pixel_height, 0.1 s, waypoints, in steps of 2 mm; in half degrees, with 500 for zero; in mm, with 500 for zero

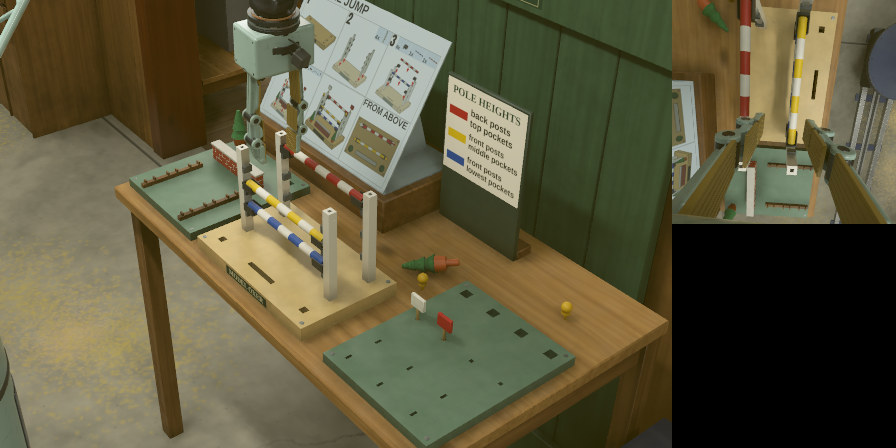R -115 897 1584, -2 100 4, -84 0 -55, 60. Camera 1938, 0 56 83, 100 1 0

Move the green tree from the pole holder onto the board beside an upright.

R266115530502504502500
